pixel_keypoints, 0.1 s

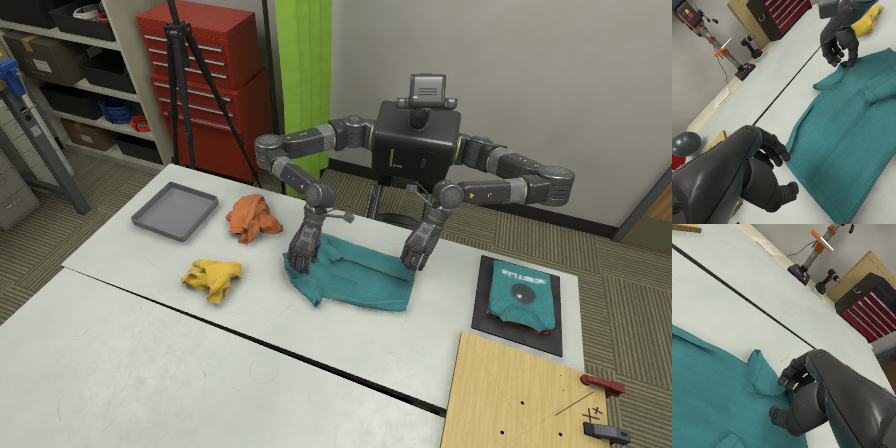R -81 127 1189, -3 70 72, -43 64 -64, 30, tips 15 24 124, 21 69 126, 4 69 125, -12 70 122, -27 72 109. L 225 102 1152, -2 68 73, 64 -56 54, 30, tips 15 -24 124, 21 -69 125, 4 -69 125, -13 -70 122, -28 -72 109. Base. Camera 1026, 2 -68 -73

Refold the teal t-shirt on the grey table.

R474523494477554494470572491t500500500i500500500m500500500r499500500l500500500 L581509500579540502568558498t500500500i500500500m500500500r500500500l500500500 B500500500
